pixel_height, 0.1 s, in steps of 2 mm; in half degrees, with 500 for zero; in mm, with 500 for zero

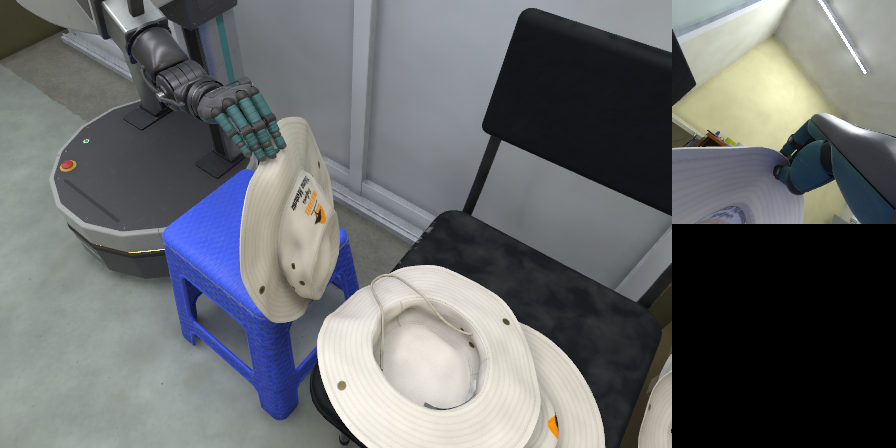R -89 476 521, 60 45 -66, 30 -90 -33, 0, tips 14 41 122, 22 52 120, 2 49 124, -13 48 119, -27 51 106. Camera 1278, 0 78 62, 100 0 0

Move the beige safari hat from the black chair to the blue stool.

R276154393500500500500t507535479i498482491m503487493r500500500l500501501
